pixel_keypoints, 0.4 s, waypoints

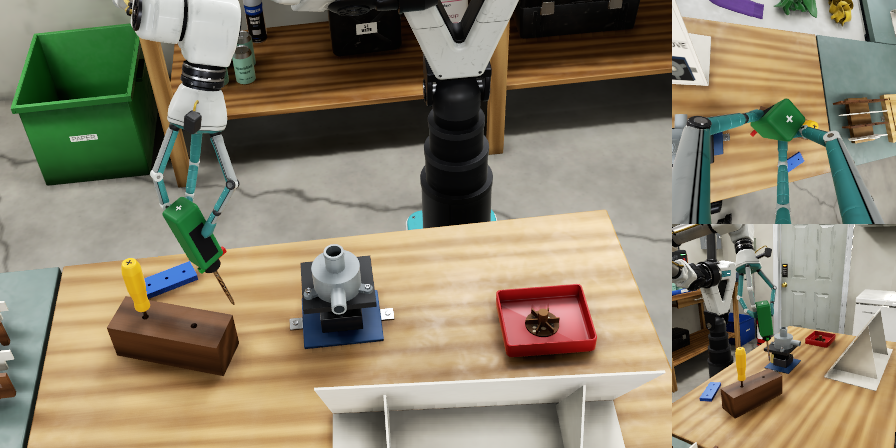R -223 -3 1382, -18 93 32, -87 -31 39, 31, tips 0 -41 198, -7 7 196, -14 5 195. Camera 1198, -8 -72 -68

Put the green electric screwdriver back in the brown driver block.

R343380499351506495313494486t500543488i465468471m537482482
